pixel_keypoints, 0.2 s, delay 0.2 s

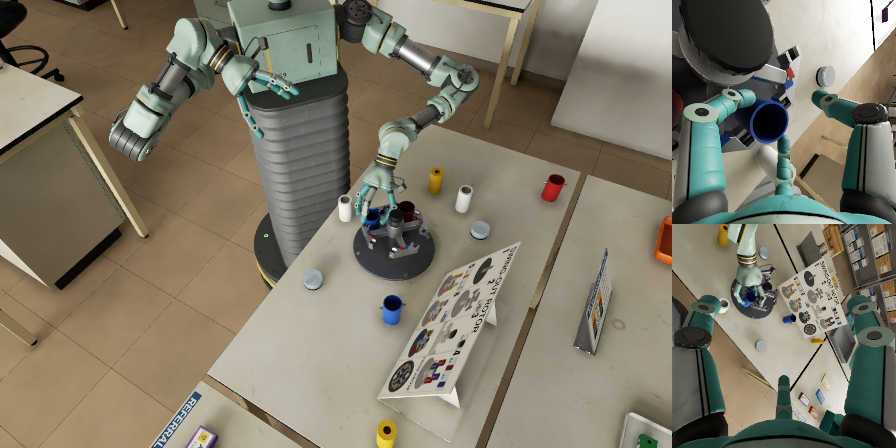R -135 -283 1106, 76 57 30, -10 56 -82, 142, tips 0 -82 147, 71 41 147, -71 41 147. L 97 -24 1360, -28 93 23, -37 12 -92, 72, tips 0 44 147, 38 -23 146, -38 -22 146. Base. Camera 1159, -4 -63 -78

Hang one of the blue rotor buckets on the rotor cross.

R402273500 L545420491528481487537476494t500500500i502497500m499499500 B500500500
